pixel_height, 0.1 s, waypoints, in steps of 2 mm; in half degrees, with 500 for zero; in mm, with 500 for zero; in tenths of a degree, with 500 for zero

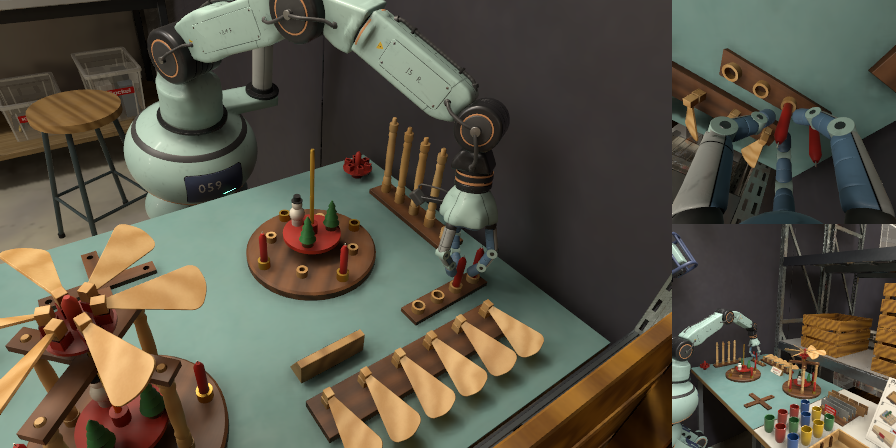R 242 565 608, 2 98 -21, 83 10 55, 24, tips 0 -20 147, 17 10 147, -17 10 147. Base. Camera 1432, 2 62 78, 100 -4 0

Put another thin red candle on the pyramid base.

R459264434501500502476t500508500i493495500m507496500 B500500500
